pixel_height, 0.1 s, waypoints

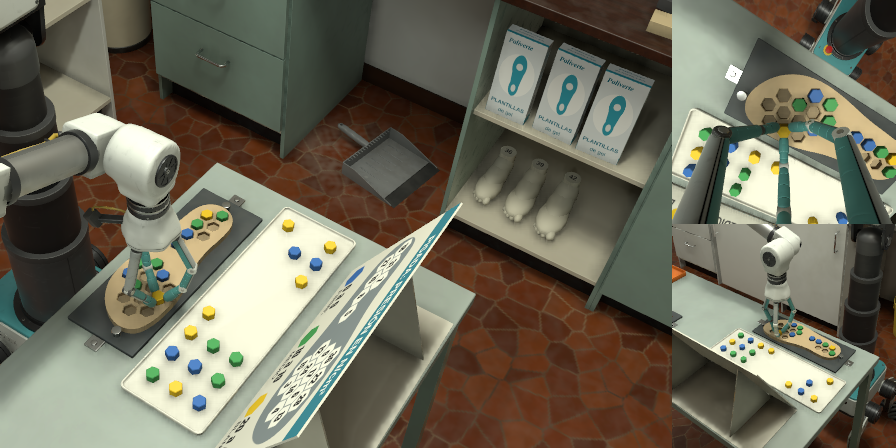R -183 1110 843, 0 100 0, 52 0 85, 15, tips 0 -14 199, 12 7 199, -12 7 199. Camera 1143, 7 74 67, 100 -9 0

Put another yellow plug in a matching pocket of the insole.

R157294032500500500485t500502499i496497498m505498498
